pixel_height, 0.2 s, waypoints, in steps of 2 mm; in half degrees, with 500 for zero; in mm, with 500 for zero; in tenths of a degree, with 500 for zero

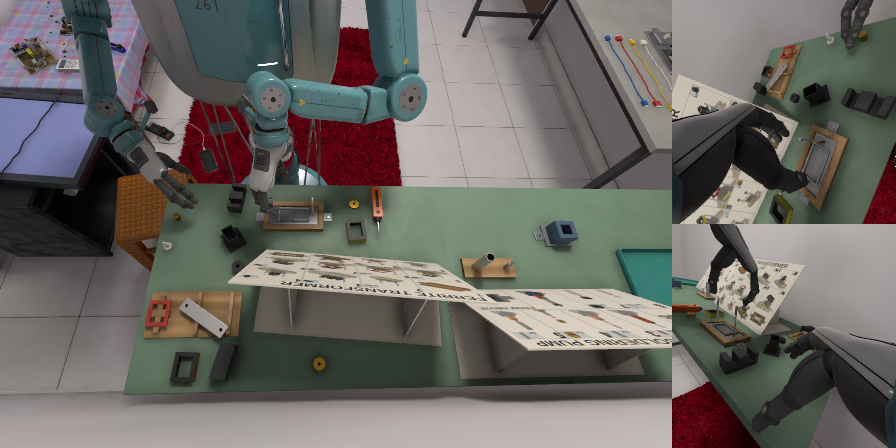R -323 700 423, 55 84 -2, 36 -26 -90, 96, tips 15 -12 123, 21 106 124, 4 106 125. L -93 633 374, 27 96 8, 35 -18 92, 61, tips 15 -9 124, 24 -84 126, 6 -85 125. Base. Camera 1558, 5 90 42, 100 -6 0

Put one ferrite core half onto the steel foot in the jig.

R181204433518486503500t500500500i500500500m500500500 L271190461510524494490t500494500i500501500m500502500
